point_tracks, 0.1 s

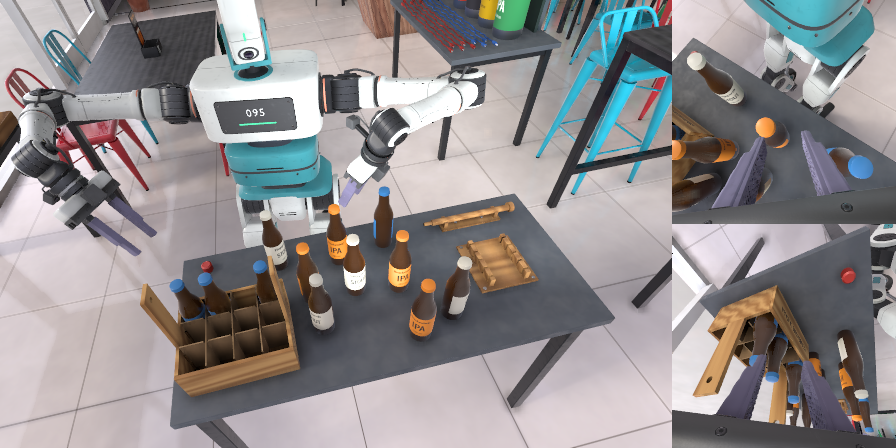R -449 40 885, 61 66 44, 32 -71 63, 48. L 37 -75 994, -29 47 83, 59 -60 54, 48. Base. Camera 936, -7 -68 -73
0: (95.7, 205.0, 0.832)
1: (131.8, 251.4, 0.864)
2: (150.5, 229.7, 0.906)
10: (365.5, 166.8, 0.893)
11: (356.4, 186.9, 1.012)
12: (341.6, 201.5, 0.975)
base: (0.000, 0.000, 0.000)

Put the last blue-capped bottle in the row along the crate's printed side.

0: (95.6, 204.9, 0.831)
1: (131.7, 251.3, 0.863)
2: (150.4, 229.7, 0.906)
10: (382.2, 159.6, 0.908)
11: (374.2, 179.2, 1.028)
12: (358.0, 192.4, 0.996)
